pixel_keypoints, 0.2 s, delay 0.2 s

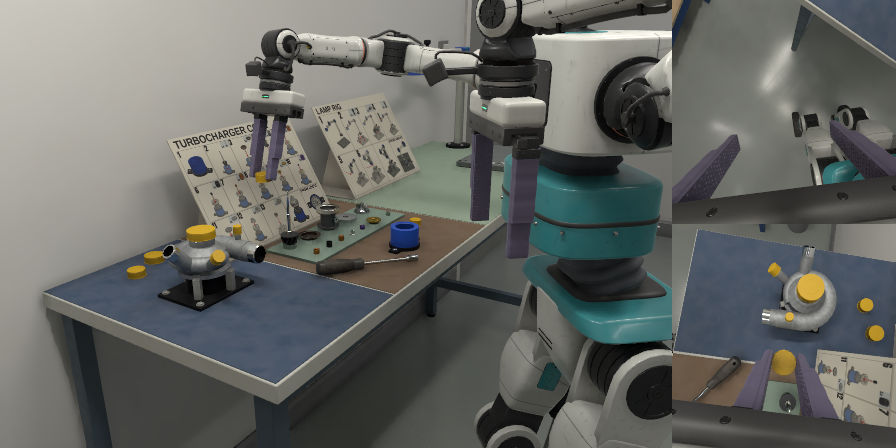R -149 -104 1220, -14 99 8, -82 -17 54, 32. L 204 5 755, 3 95 32, -8 -32 94, 128. Base. Camera 502, -3 -95 -32

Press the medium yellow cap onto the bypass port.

R435335500435425502418421498 L665364500 B525501552
